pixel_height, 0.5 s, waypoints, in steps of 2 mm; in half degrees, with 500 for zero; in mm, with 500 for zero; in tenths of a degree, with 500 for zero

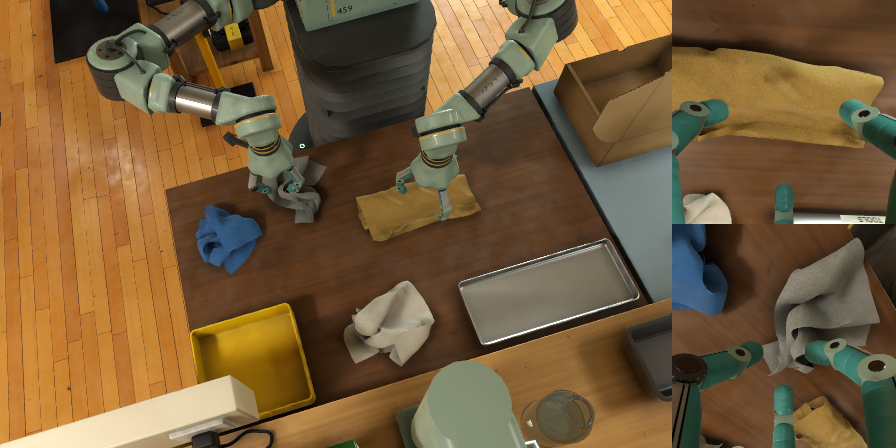R -198 1038 579, 1 100 0, 82 -1 57, 41, tips 0 -28 147, 25 14 146, -25 14 147. L 124 1076 561, 1 100 0, 65 -1 76, 100, tips 0 58 146, 50 -29 147, -51 -29 147. Base. Camera 1953, -7 91 42, 100 7 0

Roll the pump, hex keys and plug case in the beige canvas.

R275176459500508501501t500500500i501500500m500500500 L418189437500448500501t500500500i500500500m500500500 B500500500
